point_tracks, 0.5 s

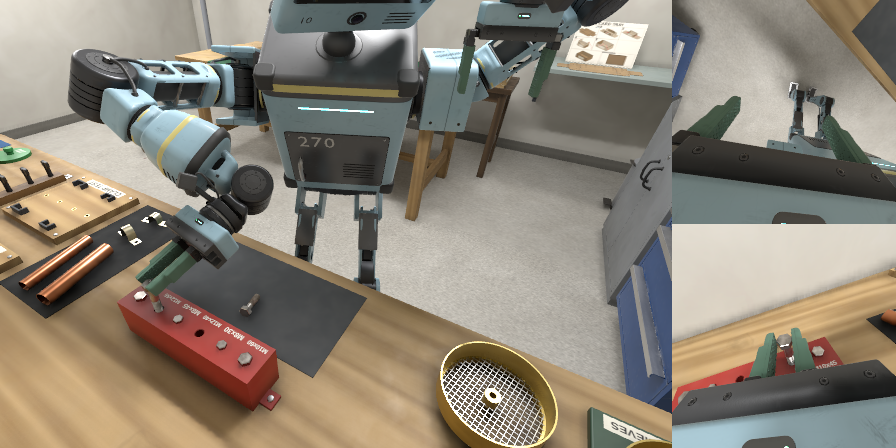R -272 84 523, -61 68 -40, -77 -39 51, 21. L 276 -232 600, -2 82 58, -100 -7 5, 110. Base. Camera 504, 2 -82 -58
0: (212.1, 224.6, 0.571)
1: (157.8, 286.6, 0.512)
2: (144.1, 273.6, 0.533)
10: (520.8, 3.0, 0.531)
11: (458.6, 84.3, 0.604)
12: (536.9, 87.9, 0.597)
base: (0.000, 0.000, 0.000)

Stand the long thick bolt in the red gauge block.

0: (216.0, 241.6, 0.591)
1: (160.8, 299.7, 0.538)
2: (154.1, 293.2, 0.548)
10: (520.8, 3.0, 0.531)
11: (458.6, 84.4, 0.604)
12: (536.9, 88.0, 0.597)
